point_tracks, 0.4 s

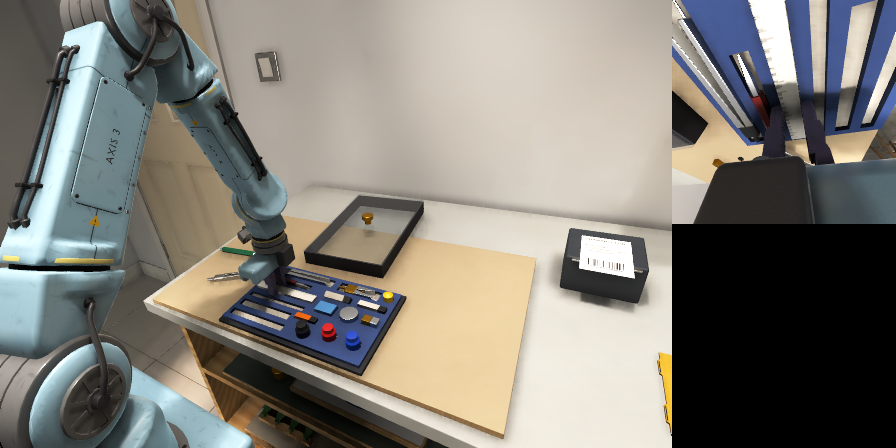R -116 121 775, 12 87 48, -50 47 -73, 18. Base. Camera 499, -12 -87 -48
0: (266.8, 231.7, 0.718)
1: (284.2, 276.4, 0.789)
2: (273.1, 287.0, 0.761)
base: (0.000, 0.000, 0.000)

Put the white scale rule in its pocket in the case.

0: (266.6, 231.0, 0.717)
1: (286.2, 273.8, 0.793)
2: (270.7, 288.6, 0.755)
